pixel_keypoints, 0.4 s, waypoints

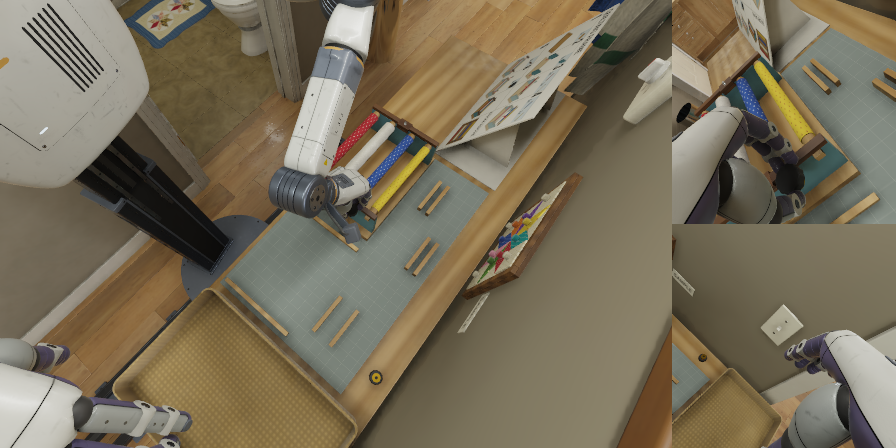R -173 129 256, 2 37 93, 90 41 -18, 96, tips 15 -12 123, 21 106 124, 4 106 125, -13 107 122, -28 104 102. L 33 -33 718, 3 38 92, -73 64 -24, 23, tips 15 -27 124, 24 -65 125, 7 -65 126, -11 -43 56, -22 -41 51. Base. Camera 802, -2 -37 -93

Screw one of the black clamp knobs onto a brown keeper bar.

R118792501t500500500 L506394505502447506509433504t500490498i500503499m499508497r500500500l500500500 B500500500
